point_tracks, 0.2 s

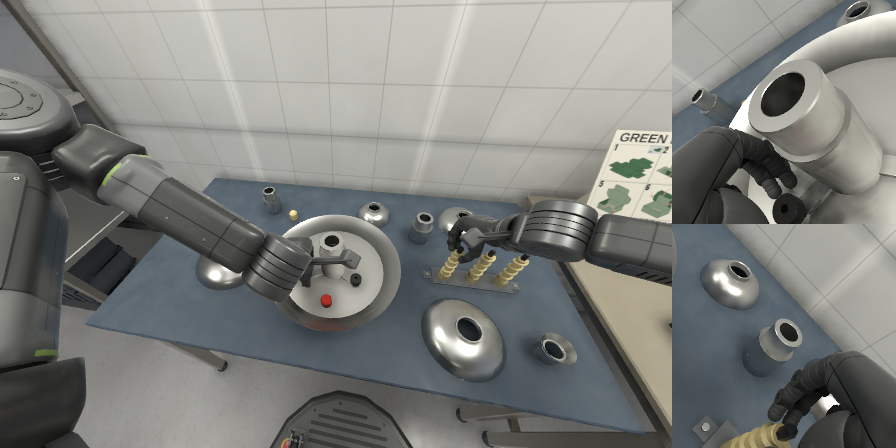R 290 67 529, 2 68 73, -8 -73 68, 20, tips 15 30 124, 24 64 125, 6 65 125, -10 40 66, -21 39 59. L -68 111 515, 2 68 73, 8 73 -68, 37, tips 17 -21 124, 24 -73 125, 5 -73 125, -10 -42 58, -22 -40 53. Base. Head 10 39. Camera 560, -3 -68 -73
0: (481.3, 215.5, 0.441)
1: (462.0, 258.4, 0.515)
2: (454.3, 244.5, 0.542)
3: (0.015, 0.030, 0.124)
4: (0.024, 0.064, 0.125)
5: (0.006, 0.065, 0.125)
6: (-0.010, 0.040, 0.066)
7: (-0.021, 0.039, 0.059)
10: (298.2, 238.5, 0.427)
11: (305.5, 282.5, 0.496)
12: (305.7, 260.8, 0.534)
13: (0.017, -0.021, 0.124)
14: (0.024, -0.073, 0.125)
15: (0.005, -0.073, 0.125)
16: (-0.010, -0.042, 0.058)
17: (-0.022, -0.040, 0.053)
base: (0.000, 0.000, 0.000)
head: (0.175, 0.682)

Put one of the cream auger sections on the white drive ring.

0: (481.6, 215.0, 0.439)
1: (460.6, 255.1, 0.519)
2: (456.0, 246.8, 0.536)
3: (0.016, 0.041, 0.121)
4: (0.023, 0.059, 0.123)
5: (0.006, 0.061, 0.123)
6: (-0.010, 0.040, 0.063)
7: (-0.020, 0.039, 0.056)
10: (297.5, 237.5, 0.426)
11: (304.9, 282.0, 0.495)
12: (305.1, 259.8, 0.534)
13: (0.015, -0.020, 0.124)
14: (0.024, -0.073, 0.126)
15: (0.006, -0.074, 0.125)
16: (-0.010, -0.041, 0.064)
17: (-0.021, -0.039, 0.058)
